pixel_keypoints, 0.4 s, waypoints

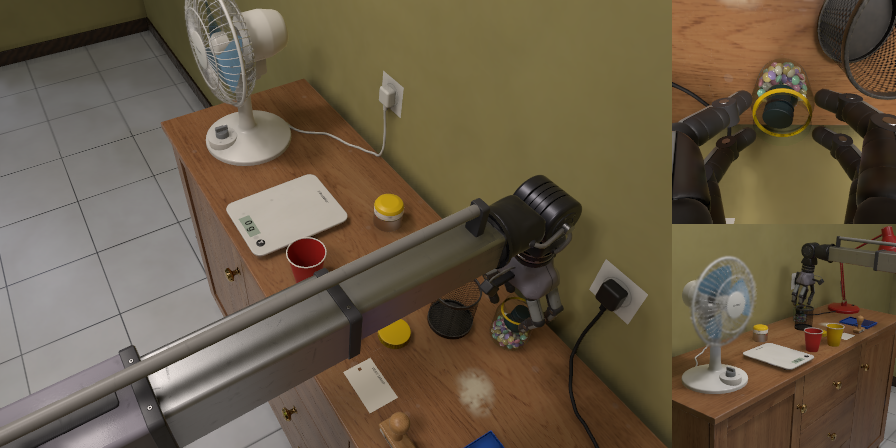R 304 137 938, 10 64 76, -53 -61 58, 51, tips 19 -33 147, 18 33 146, -18 34 146, -18 -34 147. Camera 868, 0 -69 -73

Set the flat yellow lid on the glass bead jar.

R691557498695644497663596500t500500500i500500500m500500500r500500500
